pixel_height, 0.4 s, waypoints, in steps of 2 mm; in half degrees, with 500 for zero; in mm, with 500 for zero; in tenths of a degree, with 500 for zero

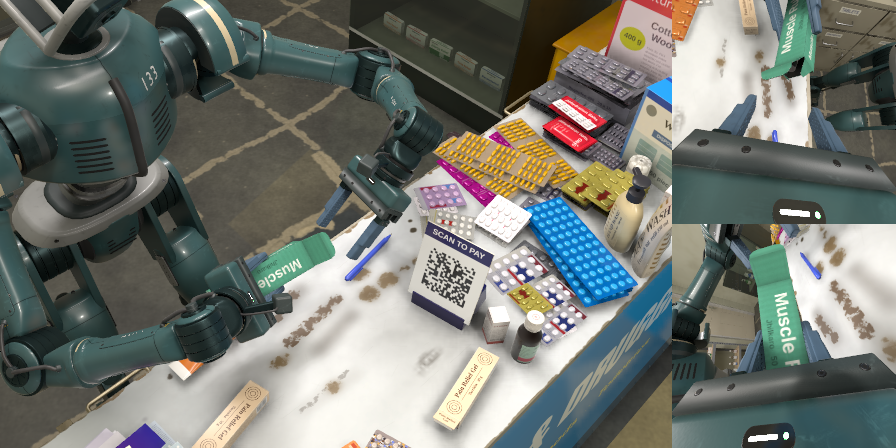R -77 933 762, 34 43 84, 47 69 -55, 47. L 35 923 838, -56 74 -39, -58 -1 82, 74. Base. Camera 1955, 2 73 68, 100 -3 0

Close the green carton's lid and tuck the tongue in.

R264269516525502521497 L339236519499507502509 B500500500
